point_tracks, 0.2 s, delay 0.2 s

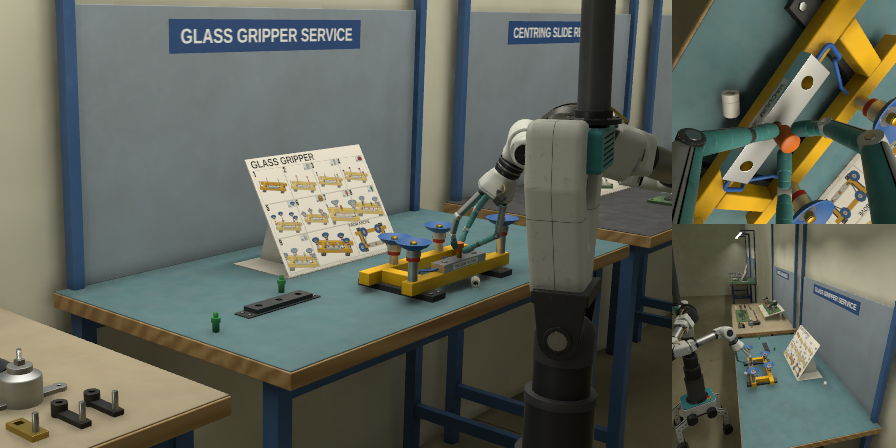R 288 50 2279, -43 80 42, -72 -58 38, 18, tips 0 -13 199, 13 7 200, -16 10 200. Base. Camera 618, 2 -98 -21
0: (486.4, 202.4, 2.229)
1: (466.9, 249.6, 2.272)
2: (454.3, 239.8, 2.286)
3: (0.000, -0.013, 0.199)
4: (0.013, 0.007, 0.200)
5: (-0.016, 0.010, 0.200)
base: (0.000, 0.000, 0.000)

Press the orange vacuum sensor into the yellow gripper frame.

0: (486.3, 207.4, 2.231)
1: (467.0, 254.6, 2.274)
2: (454.0, 244.4, 2.288)
3: (0.000, -0.014, 0.199)
4: (0.014, 0.008, 0.200)
5: (-0.017, 0.010, 0.200)
